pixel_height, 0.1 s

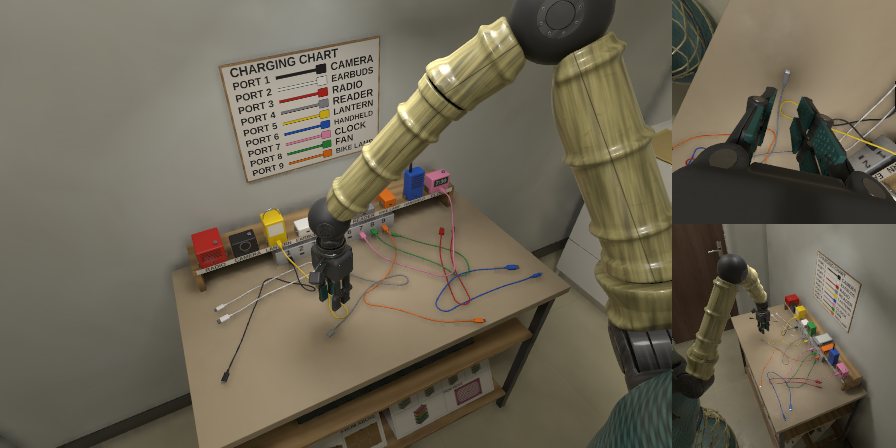R -44 725 600, -2 100 -2, -72 0 69, 30. Base. Camera 852, -4 64 76, 100 5 0

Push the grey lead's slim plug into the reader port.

R333304096499495500500
